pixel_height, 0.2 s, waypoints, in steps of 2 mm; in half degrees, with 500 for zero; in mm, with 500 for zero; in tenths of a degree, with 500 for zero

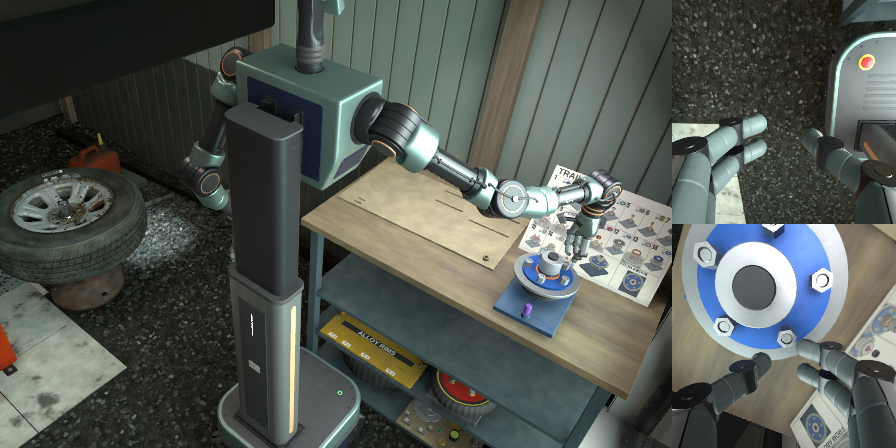R 744 1007 1195, 0 100 0, 10 0 99, 20, tips 0 -20 145, 12 18 146, -12 18 146. L -261 1368 1478, -11 99 6, 73 12 -67, 30, tips 0 24 145, 12 -23 147, -12 -23 147. Base. Camera 2028, 4 62 79, 100 -6 0

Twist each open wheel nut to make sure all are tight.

R571248522500544500505t500498500i500503500m500503500 L241264330500501501501t500500500i500500500m500500500 B500500501
